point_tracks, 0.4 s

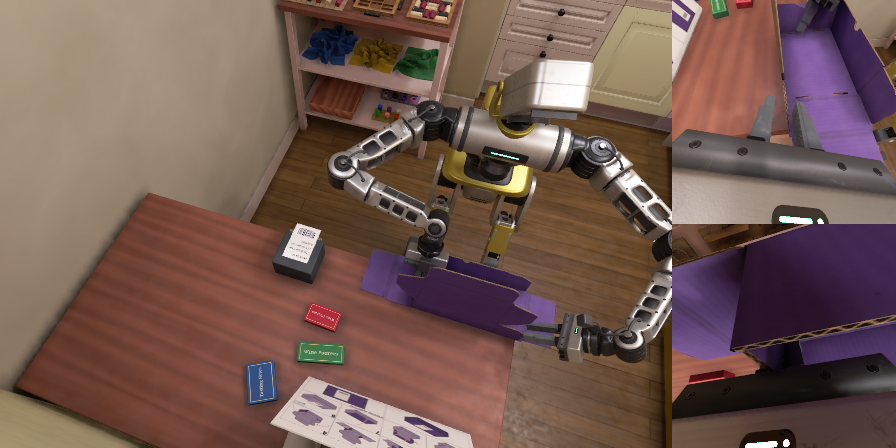R 234 176 1263, -14 85 51, 94 28 -20, 3. L 487 270 1110, -78 1 63, 50 -58 63, 24. Base. Camera 2059, -3 -51 -86
0: (427.5, 250.1, 1.203)
1: (413.1, 283.4, 1.266)
2: (420.9, 285.8, 1.261)
10: (583.4, 337.9, 1.035)
11: (531.2, 324.3, 1.124)
12: (527.3, 337.1, 1.096)
base: (0.000, 0.000, 0.000)

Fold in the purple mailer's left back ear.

0: (427.2, 250.6, 1.210)
1: (413.3, 283.9, 1.273)
2: (420.1, 286.0, 1.269)
10: (577.4, 346.0, 1.037)
11: (528.1, 341.4, 1.130)
12: (525.3, 345.6, 1.117)
